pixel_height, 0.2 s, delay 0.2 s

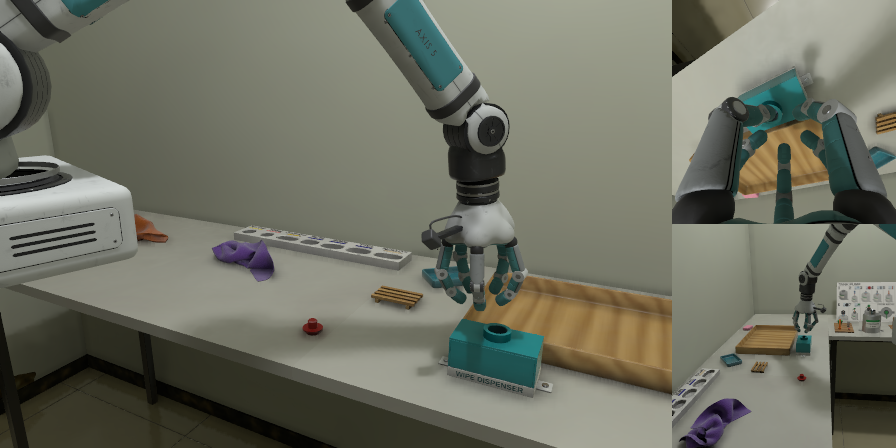R 220 318 716, 11 99 4, 32 -7 94, 44, tips 0 -30 146, 29 -9 147, 18 24 146, -18 25 147, -29 -10 146. Camera 453, 0 28 96, 100 1 0

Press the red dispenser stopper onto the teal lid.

R447282143513500469501t500500500i500500500m500500500r500500500l499500500
